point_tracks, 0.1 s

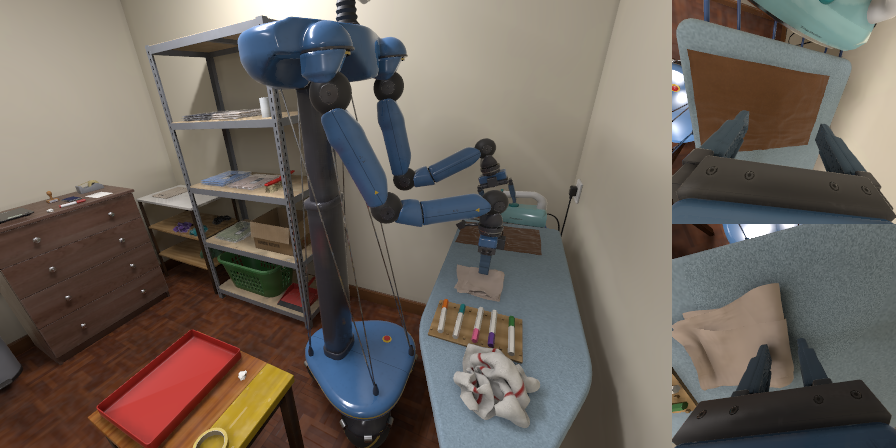R 488 141 983, 7 92 39, 50 -37 79, 38. L 653 -88 1198, 36 90 22, 79 -17 -59, 94. Base. Camera 1476, -8 -91 -41
0: (488.5, 232.8, 0.936)
1: (482.6, 270.2, 0.960)
2: (484.5, 261.7, 1.006)
10: (490.7, 172.8, 1.172)
11: (514.4, 197.9, 1.165)
12: (482.8, 204.0, 1.232)
base: (0.000, 0.000, 0.000)

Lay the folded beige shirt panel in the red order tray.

0: (487.9, 236.0, 0.943)
1: (482.2, 273.2, 0.966)
2: (484.1, 264.6, 1.012)
10: (490.7, 172.7, 1.172)
11: (514.4, 197.8, 1.165)
12: (482.8, 204.0, 1.232)
